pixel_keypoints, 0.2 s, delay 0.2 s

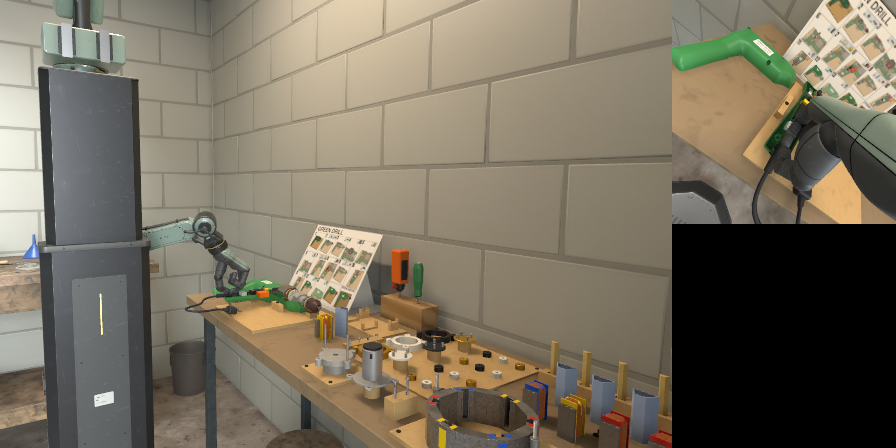R -362 239 1563, -13 99 1, 79 10 61, 0, tips 22 47 129, 25 65 131, 8 54 76, -13 51 67. Base. Camera 431, 1 -100 -9

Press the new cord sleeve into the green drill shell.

R398558501390610501396611501t503521485i504481487m500499501r500500500 B500500500
